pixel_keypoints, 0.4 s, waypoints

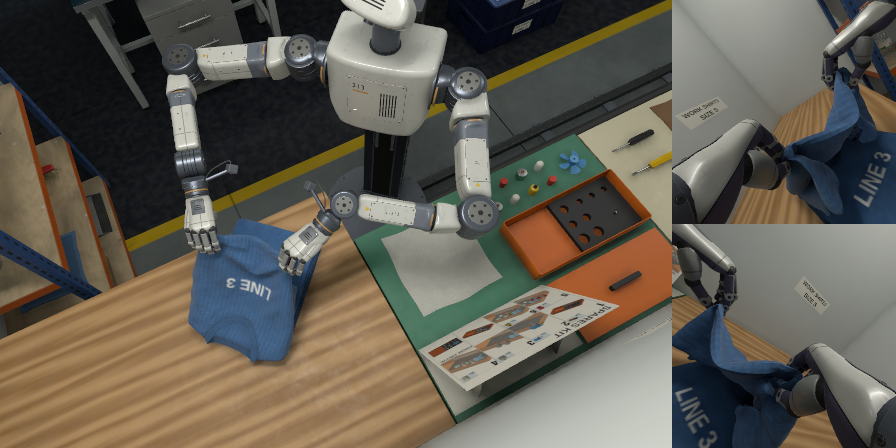R -318 57 1282, 13 79 61, 16 59 -79, 3, tips 16 40 123, 21 59 125, 5 58 124, -13 55 122, -27 55 109. L -123 102 1251, -32 66 68, 68 -34 65, 0, tips 16 -45 122, 16 -60 126, 4 -52 124, -12 -49 122, -28 -51 110. Base. Camera 2201, -4 -42 -91

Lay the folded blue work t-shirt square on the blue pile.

R368474503381525501381530506t503526487i499483493m500492496r500499499l500501500 L465510503456552503450557503t503475487i503523491m500506497r500500500l500500500 B500500500
